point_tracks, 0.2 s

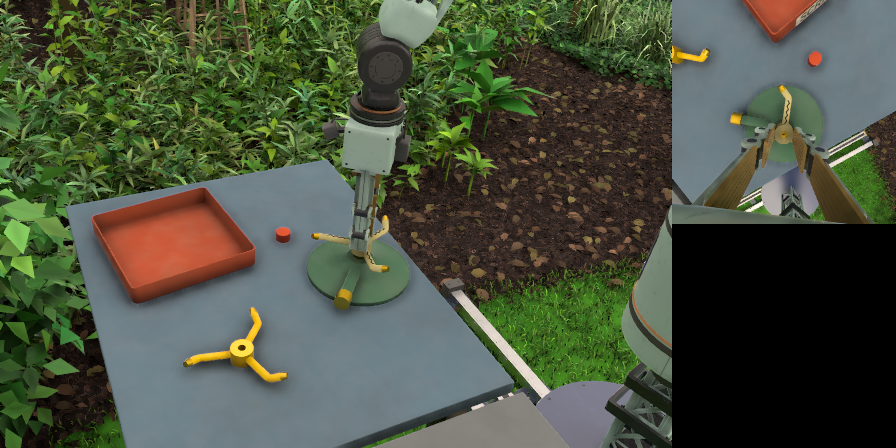R 49 13 1236, -7 80 59, 24 -56 79, 36. Base. Camera 833, 7 -80 -59
0: (368.1, 175.3, 1.164)
1: (358.2, 239.1, 1.213)
2: (364.6, 221.6, 1.258)
base: (0.000, 0.000, 0.000)

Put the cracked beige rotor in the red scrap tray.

0: (368.8, 169.9, 1.158)
1: (359.1, 233.4, 1.209)
2: (364.9, 217.7, 1.249)
